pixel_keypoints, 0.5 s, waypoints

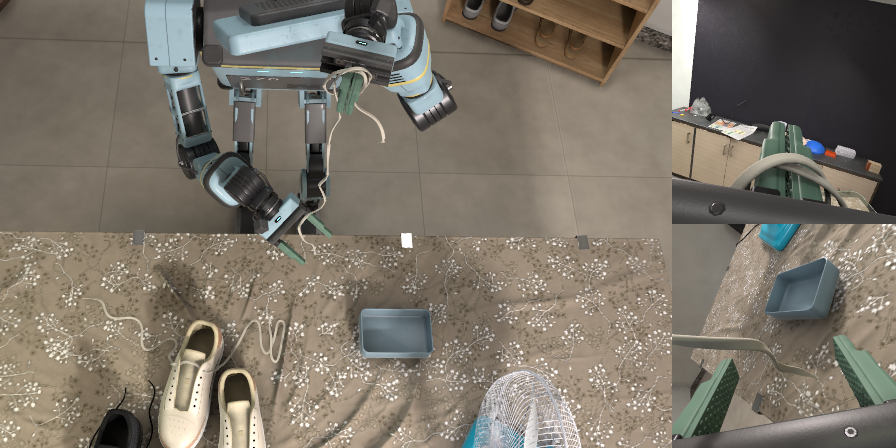R -51 51 1666, 73 65 22, -68 68 25, 80. L 15 -180 1092, -21 82 -54, -97 -23 3, 2. Camera 1694, 8 -44 -90

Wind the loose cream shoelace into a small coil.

R438484494486521497468547491 L524237500501316500517322500
